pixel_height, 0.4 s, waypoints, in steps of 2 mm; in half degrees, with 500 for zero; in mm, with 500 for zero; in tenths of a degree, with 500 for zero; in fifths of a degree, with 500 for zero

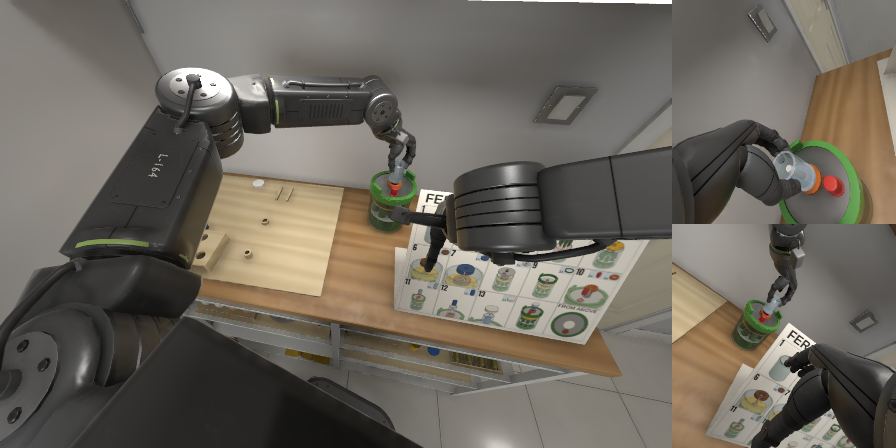R 169 316 228, 0 100 0, 41 0 91, 81, tips 13 -10 103, 18 89 104, 3 90 105, -11 90 102, -24 88 86. L 163 348 498, 2 100 -2, -82 0 -57, 27, tips 11 -20 104, 21 -59 105, 6 -60 105, -9 -36 47, -18 -36 42. Base. Head 24 49. Camera 1422, 0 76 65, 100 0 0

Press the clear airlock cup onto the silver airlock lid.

R433242553500500500500 L396171529500500500485t506459479i496524491m499521491r500501500l500500500 B500500500
